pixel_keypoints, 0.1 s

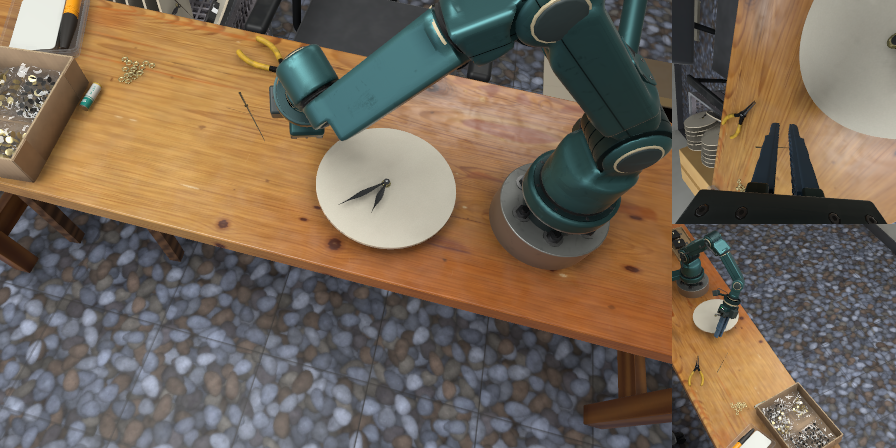R -45 -151 649, -8 -7 99, 3 100 7, 12. Camera 1293, 4 -46 -89

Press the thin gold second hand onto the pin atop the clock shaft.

R459315509456316504462350508
